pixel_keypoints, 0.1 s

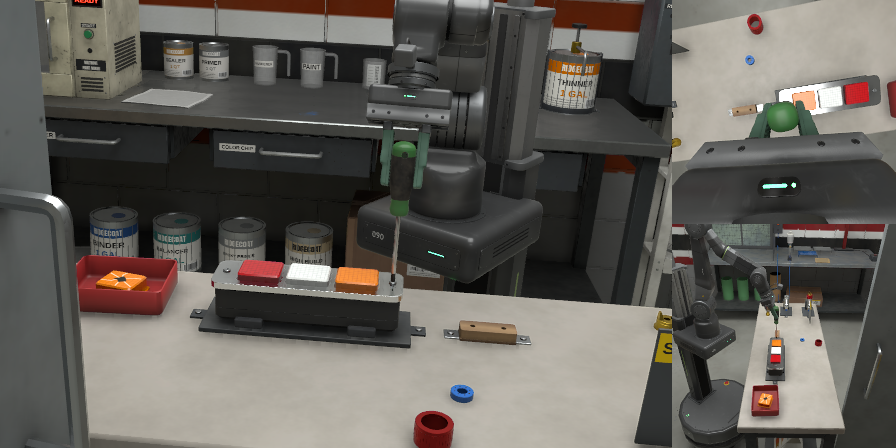R 89 -62 1057, -11 99 -5, -99 -11 13, 32. Base. Camera 546, 5 -93 -36

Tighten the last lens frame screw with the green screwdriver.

R585305495579438496550429506 B500500500
